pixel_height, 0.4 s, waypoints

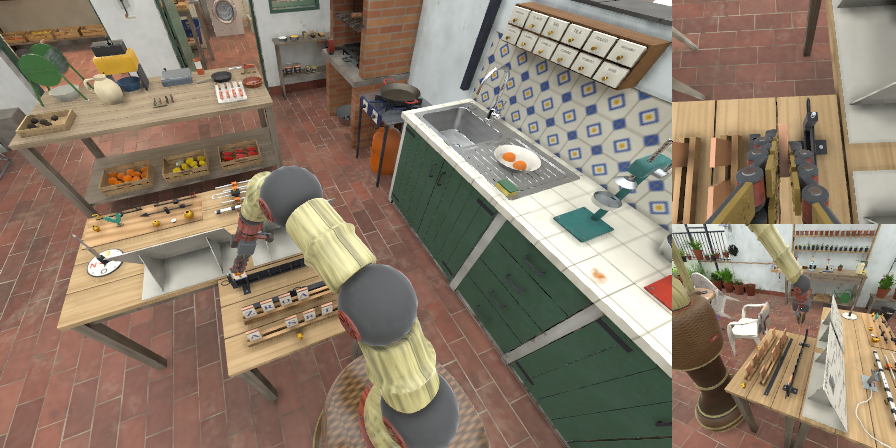R -362 883 531, -38 91 -16, -35 1 94, 7. Base. Camera 1102, 0 77 64, 100 0 0

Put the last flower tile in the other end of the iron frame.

R233260207500500500493 B500500500
